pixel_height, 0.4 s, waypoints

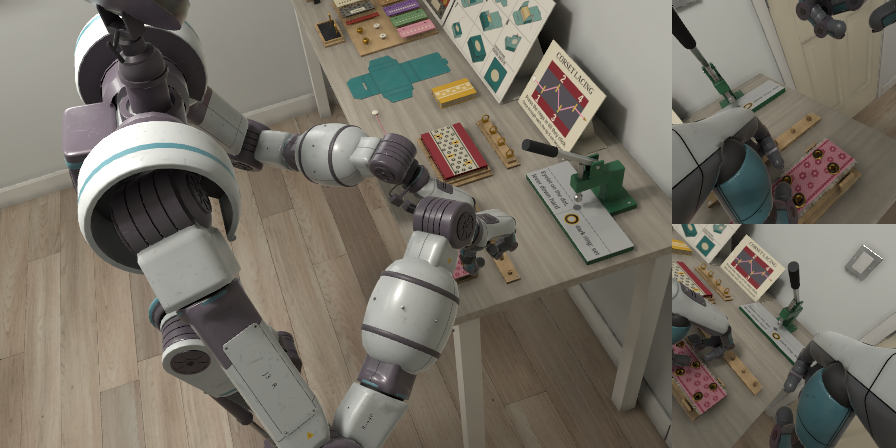R 112 1138 920, 0 100 0, 81 0 58, 10, tips 24 36 133, 26 80 136, 8 55 93. L 56 1258 1085, -1 98 -17, -100 -1 2, 10, tips 24 -37 134, 26 -80 136, 9 -54 93. Base. Camera 1293, -12 72 68, 99 17 0

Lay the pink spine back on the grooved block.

R488260155500500500499t500500500i500500500m500500500 L436180120513505499501t500501500i500500500m499500500 B500500500
